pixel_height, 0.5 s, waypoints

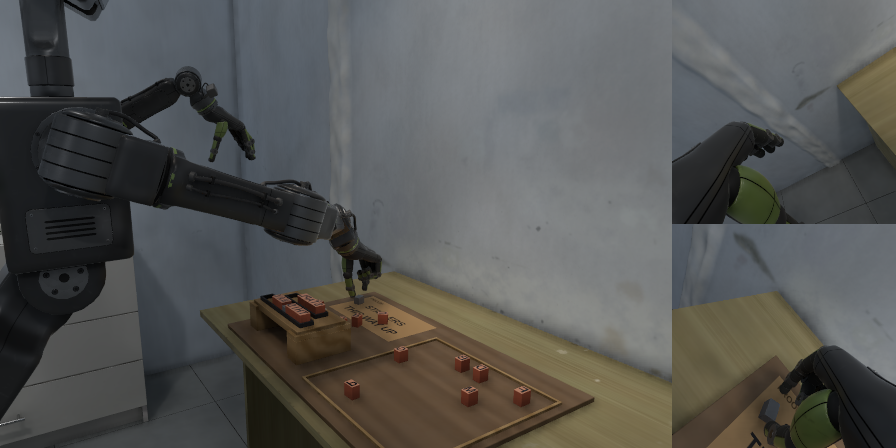R 50 416 1219, 3 100 5, 62 -6 78, 20, tips 15 23 124, 15 72 125, 6 43 74, -10 40 66, -21 40 59. L -282 107 1430, -1 100 0, -81 -1 -59, 96, tips 15 12 123, 21 -106 124, 4 -106 125, -13 -107 122, -28 -104 102. Base. Camera 462, 0 20 98, 100 1 0

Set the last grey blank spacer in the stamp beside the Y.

R358294029500500500492t500506500i500494500m500500500r500500500l500500500 L231156354500500500500 B500500500
